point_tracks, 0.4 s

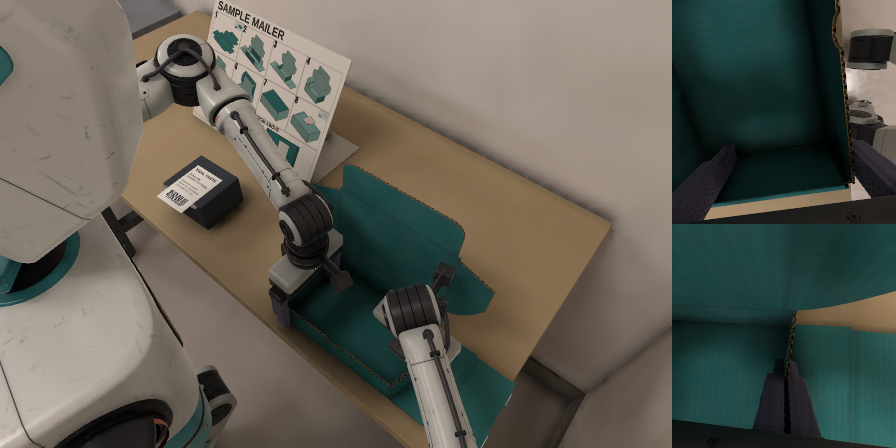R 147 219 812, 20 42 88, 72 55 -43, 2. L -53 136 871, -4 55 83, -66 61 -44, 116. Base. Camera 790, 0 -62 -78
0: (415.8, 333.3, 0.706)
1: (413.8, 343.5, 0.817)
2: (423.8, 352.0, 0.808)
10: (306.1, 265.1, 0.771)
11: (280.9, 320.9, 0.841)
12: (330.8, 271.7, 0.901)
base: (0.000, 0.000, 0.000)

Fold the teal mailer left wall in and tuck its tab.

0: (414.7, 336.8, 0.718)
1: (413.8, 347.9, 0.828)
2: (422.7, 355.5, 0.819)
10: (311.0, 246.7, 0.733)
11: (287.1, 307.7, 0.801)
12: (333.0, 258.4, 0.862)
